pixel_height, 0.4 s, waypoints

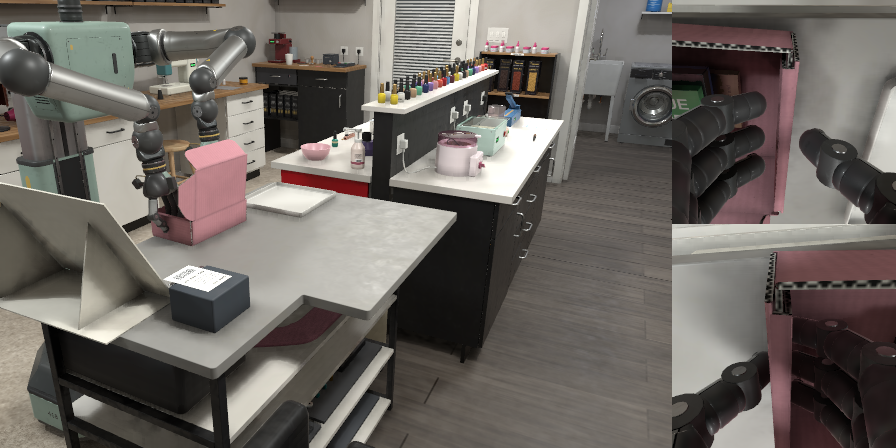R -444 546 1395, 16 99 -7, 44 -1 90, 4, tips 0 -13 144, 23 10 146, 0 8 146, -23 7 145. L -344 503 1589, 13 99 -7, 52 0 86, 21, tips 0 19 144, 23 -20 146, 0 -20 146, -23 -19 146. Base. Camera 588, 0 36 93, 100 -1 0

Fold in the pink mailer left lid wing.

R167226036500500501496t500520491i500487495m500488495r500492497 L219201044500500500504t500503502i500499501m500499501r500499501 B500500500
